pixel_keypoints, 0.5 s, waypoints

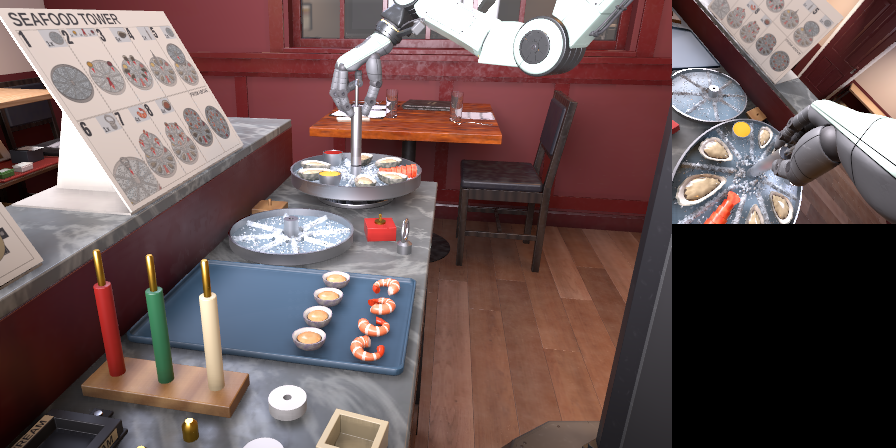R 49 -262 1211, 1 93 36, -99 5 -11, 16, tips 20 39 148, 31 74 150, 8 75 150, -13 50 69. Base. Camera 404, 0 -93 -36

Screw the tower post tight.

R521244499524327493517326505t501512497i499494499m500493497r500501499 B500500500
